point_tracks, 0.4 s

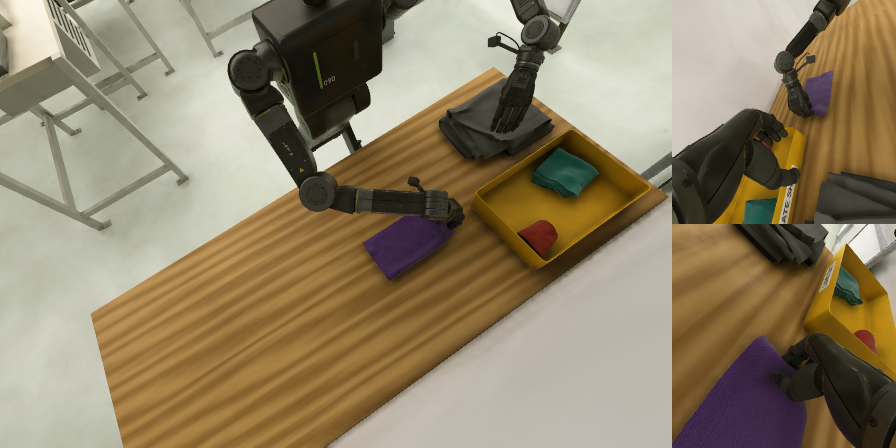R 334 -12 1025, -1 48 87, 85 -45 26, 2, tips 15 40 122, 21 58 125, 4 57 125, -13 54 122, -28 55 109. L 469 -299 917, 4 57 82, 44 -75 50, 52, tips 15 -13 124, 21 -81 125, 4 -81 125, -13 -81 122, -28 -83 110. Base. Camera 1786, -14 -40 -91
0: (450.2, 198.7, 0.920)
1: (435.4, 220.7, 1.022)
2: (440.7, 217.6, 1.028)
3: (0.015, 0.040, 0.122)
4: (0.021, 0.058, 0.125)
5: (0.004, 0.057, 0.125)
6: (-0.013, 0.054, 0.122)
7: (-0.028, 0.055, 0.109)
10: (514.2, 81.1, 0.819)
11: (498.9, 112.8, 0.935)
12: (494.4, 127.4, 0.899)
13: (0.015, -0.013, 0.124)
14: (0.021, -0.081, 0.125)
15: (0.004, -0.081, 0.125)
16: (-0.013, -0.081, 0.122)
17: (-0.028, -0.083, 0.110)
base: (0.000, 0.000, 0.000)

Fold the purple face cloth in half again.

0: (449.8, 198.1, 0.912)
1: (435.8, 220.0, 1.015)
2: (440.6, 217.1, 1.020)
3: (0.018, 0.061, 0.114)
4: (0.020, 0.044, 0.120)
5: (0.004, 0.050, 0.123)
6: (-0.013, 0.051, 0.122)
7: (-0.028, 0.054, 0.109)
10: (514.3, 81.2, 0.819)
11: (499.0, 112.9, 0.935)
12: (494.5, 127.4, 0.899)
